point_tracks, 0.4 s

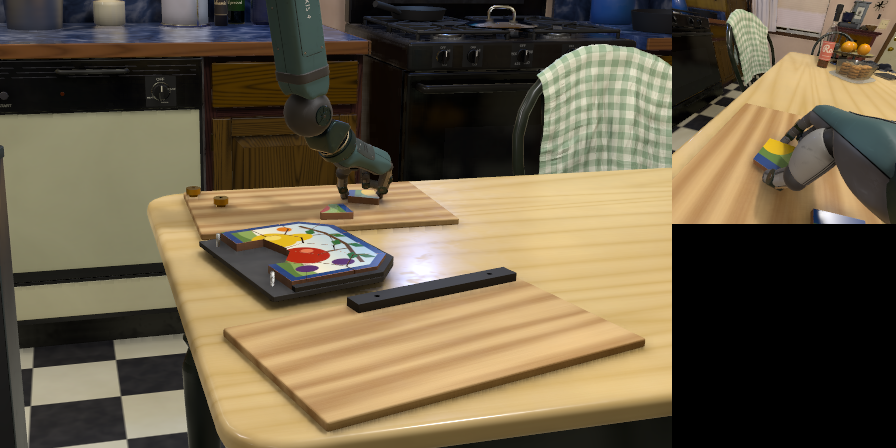R 48 -55 1634, -9 64 76, 99 -2 14, 29, tips 15 16 124, 15 76 125, 6 44 67. Base. Camera 1198, 2 -96 -29
0: (370.6, 143.4, 1.543)
1: (348.5, 191.9, 1.631)
2: (376.1, 191.5, 1.638)
3: (0.015, 0.016, 0.124)
4: (0.015, 0.076, 0.125)
5: (0.006, 0.044, 0.067)
base: (0.000, 0.000, 0.000)

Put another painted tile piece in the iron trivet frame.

0: (372.4, 137.2, 1.556)
1: (352.7, 192.1, 1.631)
2: (371.7, 191.2, 1.640)
3: (0.016, 0.029, 0.123)
4: (0.016, 0.062, 0.123)
5: (0.006, 0.044, 0.063)
